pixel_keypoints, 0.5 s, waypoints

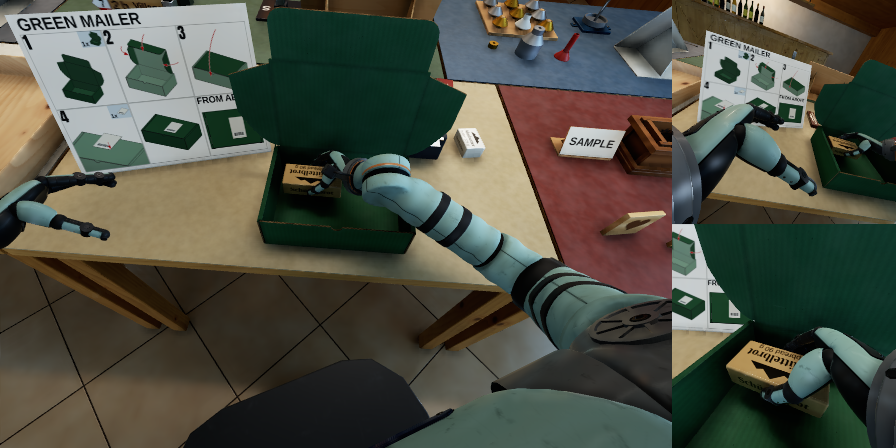R -48 -94 640, -71 34 62, 6 -84 54, 49, tips 12 8 104, 17 69 105, 3 69 105. L -317 -26 419, 83 5 56, 31 79 -53, 81, tips 13 10 103, 18 -89 104, 3 -89 105. Base. Head -21 50. Camera 558, 5 -53 -84

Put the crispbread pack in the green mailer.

R517412555474463556478434542t502526495i500482497m500490498 L143457500265514500272431500
